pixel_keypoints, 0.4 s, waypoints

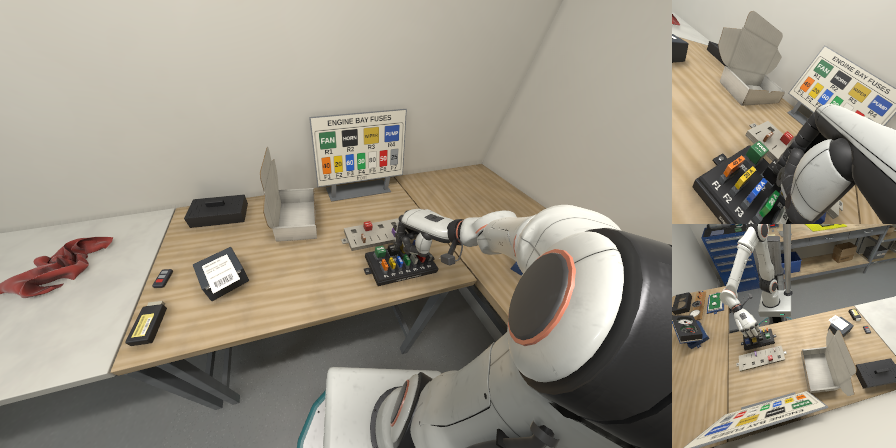R 202 73 729, -24 57 79, -53 -76 39, 0, tips 30 62 114, 25 66 176, 9 62 106, -15 57 94, -31 55 85. Base. Camera 641, 0 -72 -69

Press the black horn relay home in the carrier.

R577496491561532490556525491t500500500i499505502m500500500r500500500l500500500 B500500500
